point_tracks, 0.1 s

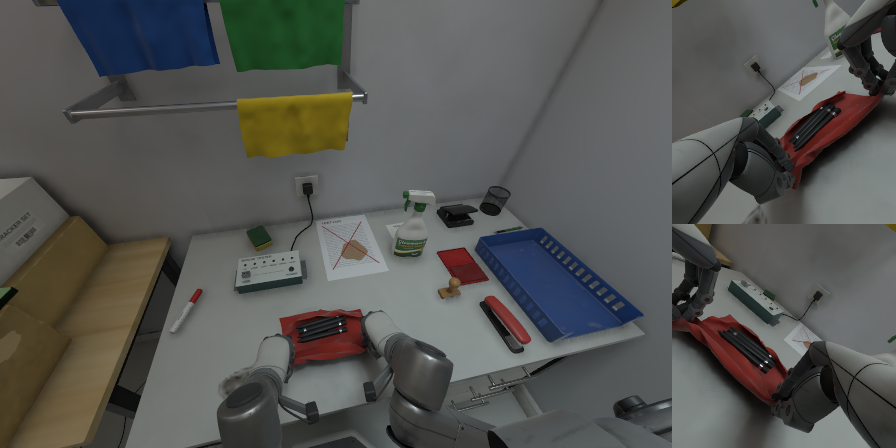R 81 294 608, -4 66 75, -33 -72 61, 0, tips 16 37 134, 23 50 134, 7 52 135, -11 51 131. L -114 327 572, -1 65 76, 6 76 -65, 0, tips 18 -44 132, 25 -59 135, 7 -59 135, -11 -54 132. Base. Head -11 43. Camera 1412, 0 -73 -68
0: (375.3, 325.2, 0.518)
1: (369.2, 345.9, 0.602)
2: (365.9, 337.7, 0.614)
3: (0.016, 0.037, 0.134)
4: (0.023, 0.050, 0.134)
5: (0.007, 0.052, 0.135)
6: (-0.011, 0.051, 0.131)
10: (277.5, 349.9, 0.481)
11: (285.8, 368.3, 0.565)
12: (286.4, 358.6, 0.579)
13: (0.018, -0.044, 0.132)
14: (0.025, -0.059, 0.135)
15: (0.007, -0.059, 0.135)
16: (-0.011, -0.054, 0.132)
base: (0.000, 0.000, 0.000)
head: (-0.200, 0.749)

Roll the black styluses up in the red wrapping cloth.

0: (376.4, 331.7, 0.518)
1: (369.9, 351.0, 0.603)
2: (366.6, 342.7, 0.616)
3: (0.019, 0.066, 0.122)
4: (0.020, 0.036, 0.127)
5: (0.006, 0.043, 0.130)
10: (278.1, 356.8, 0.482)
11: (286.4, 373.7, 0.567)
12: (287.0, 363.9, 0.580)
13: (0.020, -0.068, 0.121)
14: (0.021, -0.043, 0.128)
15: (0.006, -0.052, 0.131)
16: (-0.011, -0.055, 0.132)
